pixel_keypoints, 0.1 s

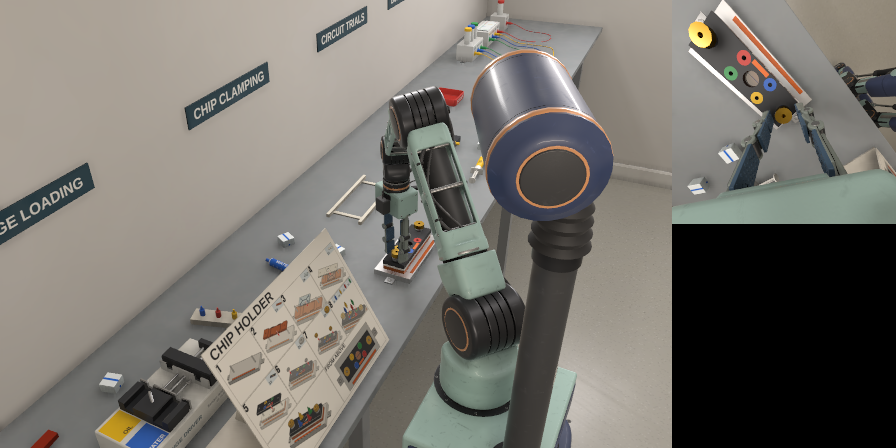R 152 64 1607, 5 84 54, 55 43 -72, 41. Base. Camera 1011, -4 -84 -55

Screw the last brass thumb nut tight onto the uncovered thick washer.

R560476500548532494570541505 B500500500
